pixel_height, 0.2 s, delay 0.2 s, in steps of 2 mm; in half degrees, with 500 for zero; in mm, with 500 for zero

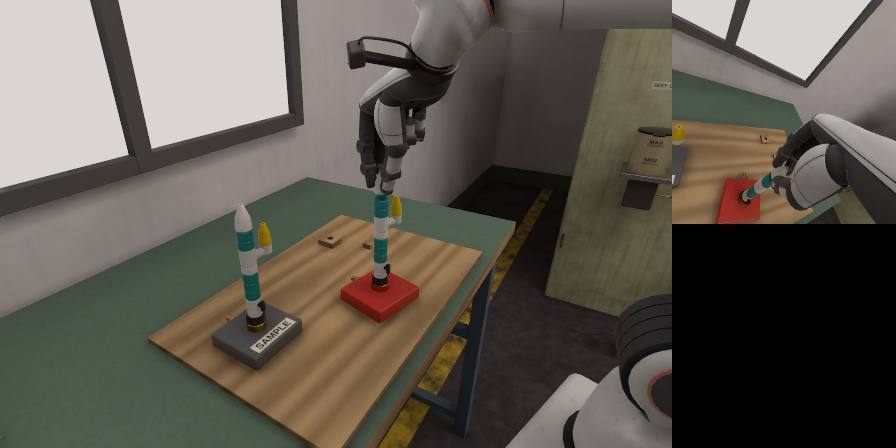R 70 221 622, -2 100 6, -29 -6 96, 10, tips 21 51 175, 34 82 178, 9 82 177, -14 61 80, -31 59 72. Camera 1290, -1 43 90, 100 2 0

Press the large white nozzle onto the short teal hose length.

R382189525501500500490t504531488i496481493m499484492r500500500l501500500
